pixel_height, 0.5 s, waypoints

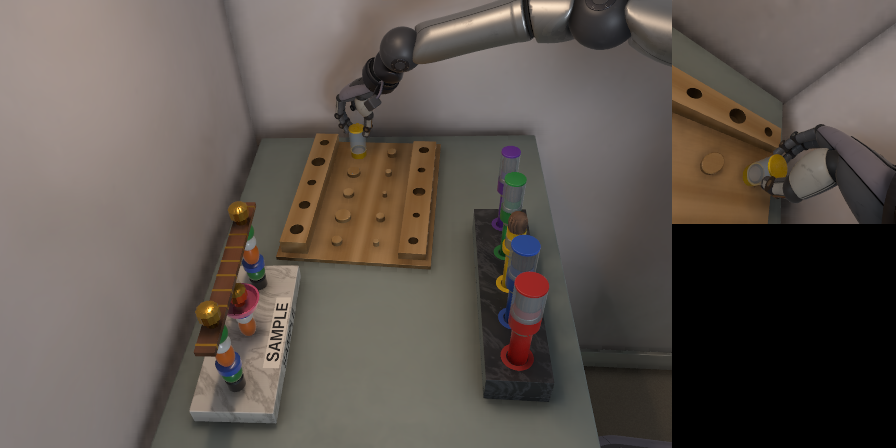R -24 620 913, 0 100 0, -79 0 61, 26, tips 13 19 105, 20 58 105, 5 58 105, -8 34 55. Base. Camera 687, -7 68 73, 99 10 0

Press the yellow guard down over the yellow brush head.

R357117098500500500483t501511497i500494499m500494498r500500495 B500500500
